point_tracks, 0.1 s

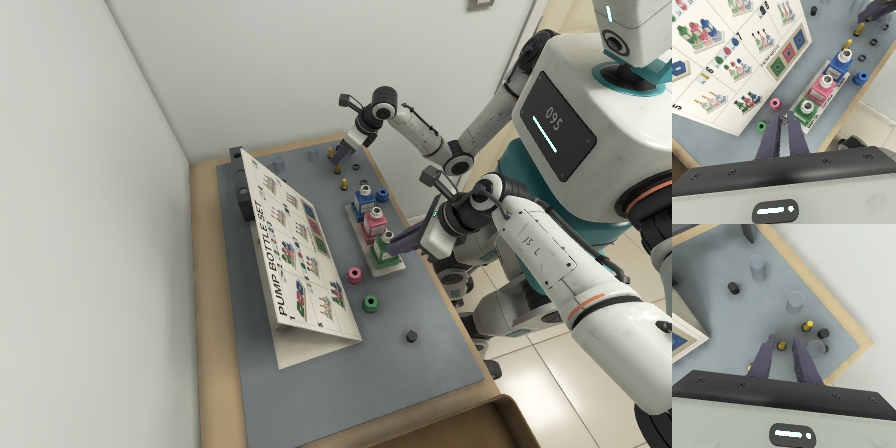R 6 -209 994, -43 32 84, 47 -71 52, 32. L 125 47 678, -43 33 84, 47 -71 52, 13. Base. Camera 754, -1 -59 -81
0: (355.7, 134.2, 0.893)
1: (333.0, 160.9, 0.980)
2: (340.9, 150.7, 1.007)
10: (432.5, 227.1, 0.577)
11: (396.7, 239.4, 0.687)
12: (390.8, 251.0, 0.670)
base: (0.000, 0.000, 0.000)

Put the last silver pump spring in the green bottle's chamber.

10: (427.4, 207.9, 0.602)
11: (393.2, 222.9, 0.711)
12: (388.2, 232.5, 0.696)
